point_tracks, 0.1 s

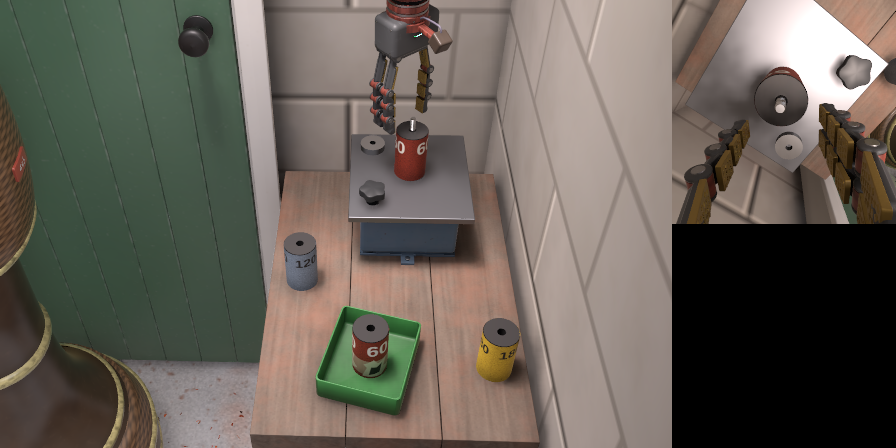R 112 -191 1251, 3 72 69, -80 43 -41, 68. Camera 976, -1 -72 -69
0: (405.0, 45.0, 1.168)
1: (422.3, 99.3, 1.269)
2: (381.9, 118.5, 1.233)

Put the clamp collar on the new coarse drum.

0: (384.9, 47.1, 1.210)
1: (402.9, 99.4, 1.312)
2: (363.4, 118.0, 1.275)
